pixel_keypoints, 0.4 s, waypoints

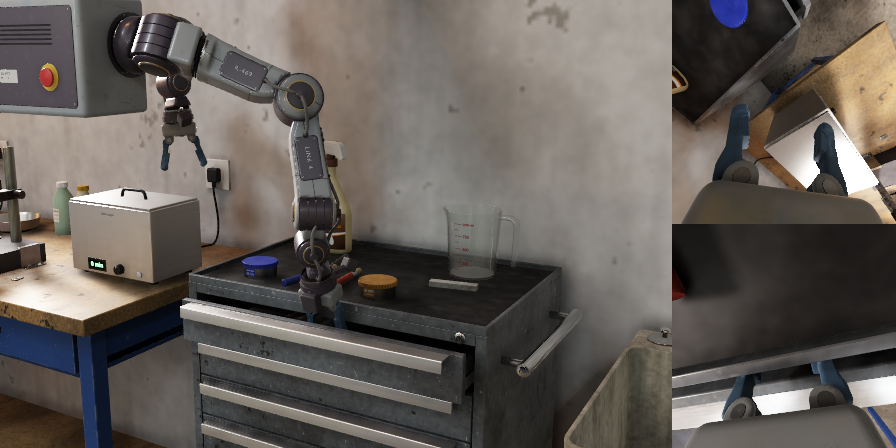R -17 198 1578, 15 88 46, 86 11 -50, 49. L -343 -137 1841, 11 99 13, -99 12 -7, 72. Base. Camera 603, 0 -98 -22

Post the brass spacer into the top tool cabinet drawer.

R479582501473652506509663501 L341329500 B500500500
